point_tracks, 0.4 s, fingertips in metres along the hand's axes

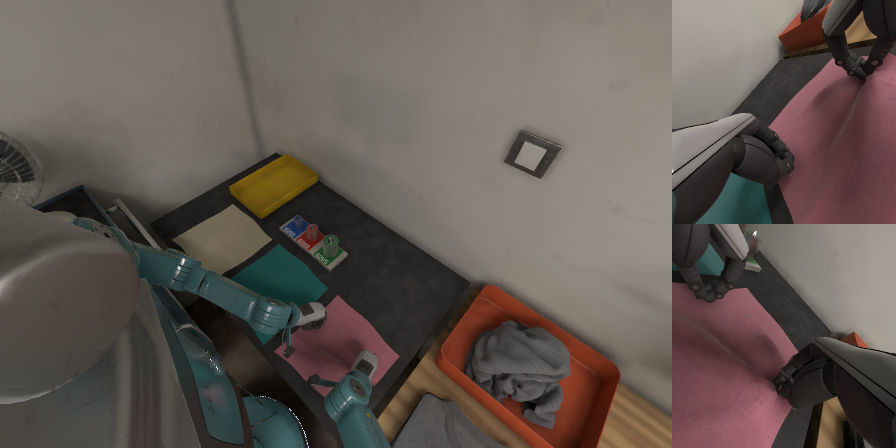R 67 399 828, 0 64 77, 56 -64 53, 0, tips 14 50 120, 20 56 124, 4 53 123. L -63 300 911, 1 64 77, -81 46 -37, 0, tips 15 -47 121, 20 -56 124, 4 -54 123. Base. Camera 903, 1 -65 -76
0: (363.3, 359.5, 0.736)
1: (358.2, 376.6, 0.823)
2: (362.1, 369.9, 0.834)
3 thumb: (0.014, 0.050, 0.120)
4 index: (0.020, 0.056, 0.124)
5 middle: (0.004, 0.053, 0.123)
10: (310.6, 307.9, 0.819)
11: (310.6, 327.7, 0.907)
12: (316.3, 323.7, 0.915)
13 thumb: (0.015, -0.047, 0.121)
14 index: (0.020, -0.056, 0.124)
15 middle: (0.004, -0.054, 0.123)
base: (0.000, 0.000, 0.000)

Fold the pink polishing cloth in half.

0: (363.5, 359.4, 0.737)
1: (358.4, 376.5, 0.824)
2: (362.3, 369.7, 0.834)
3 thumb: (0.016, 0.045, 0.122)
4 index: (0.021, 0.054, 0.124)
5 middle: (0.004, 0.055, 0.124)
10: (310.7, 307.9, 0.820)
11: (309.6, 328.3, 0.907)
12: (317.3, 322.9, 0.917)
13 thumb: (0.015, -0.037, 0.125)
14 index: (0.021, -0.058, 0.126)
15 middle: (0.004, -0.057, 0.126)
